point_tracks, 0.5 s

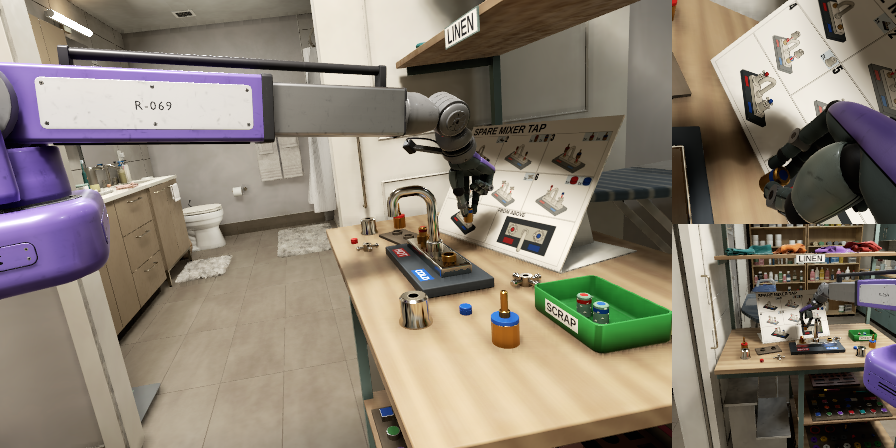R 280 -32 865, 13 97 23, 62 -26 74, 10, tips 15 36 122, 24 61 122, 6 61 123, -8 29 65, -17 31 57. Base. Camera 304, -13 -97 -22
0: (462.9, 151.4, 0.838)
1: (463.5, 209.4, 0.854)
2: (468.9, 206.2, 0.876)
3: (0.015, 0.036, 0.122)
4: (0.024, 0.061, 0.122)
5: (0.006, 0.061, 0.123)
6: (-0.008, 0.029, 0.065)
7: (-0.017, 0.031, 0.057)
base: (0.000, 0.000, 0.000)

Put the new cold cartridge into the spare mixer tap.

0: (446.0, 162.5, 0.736)
1: (448.1, 227.6, 0.755)
2: (452.5, 224.9, 0.770)
3: (0.015, 0.046, 0.118)
4: (0.023, 0.057, 0.122)
5: (0.006, 0.054, 0.120)
6: (-0.008, 0.029, 0.064)
